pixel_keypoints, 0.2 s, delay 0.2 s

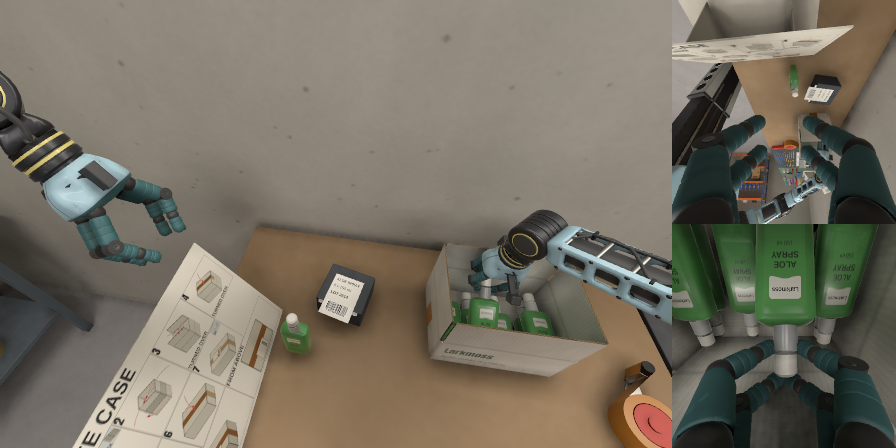R 348 131 702, 3 51 86, -99 -11 10, 17, tips 19 -15 130, 19 18 130, -19 5 130, -19 -5 130. L -253 23 428, 48 67 57, 26 -73 64, 38, tips 19 27 131, 19 -27 132, -19 -27 131, -19 27 131. Base. Head 0 49. Camera 756, 0 -66 -75

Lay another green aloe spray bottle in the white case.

R663568554645588555637587553t500519492i500469482m500472481r500528481 L239427500t500500500m500500500r500500500 E500500
